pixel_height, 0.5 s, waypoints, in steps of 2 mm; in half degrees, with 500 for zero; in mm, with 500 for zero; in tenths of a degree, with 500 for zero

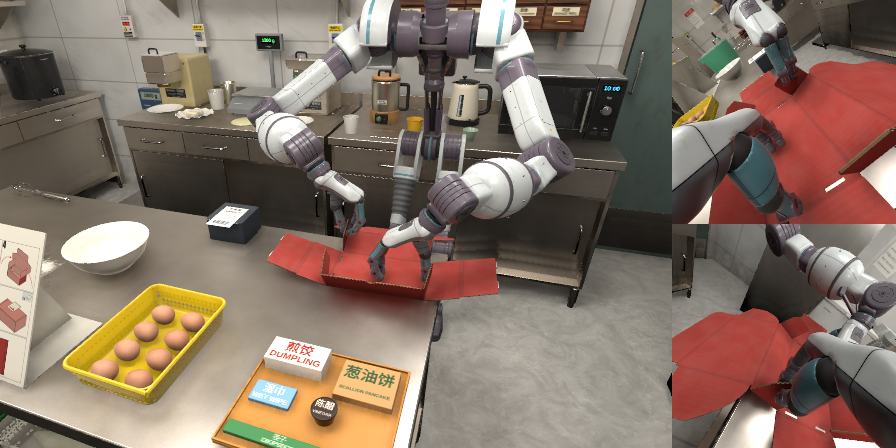R 18 593 1042, -2 100 -6, 94 0 -35, 0, tips 22 48 153, 30 65 155, 5 69 155. L 155 637 880, 6 100 -4, 95 -7 -31, 88, tips 21 -5 153, 30 -114 155, 4 -113 154. Base. Camera 1464, -1 49 87, 100 2 0

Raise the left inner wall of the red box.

R340245421524501498501t502519493i500490496m501493496 L402275407500501496498t500500500i500503500m502501500 B500500500
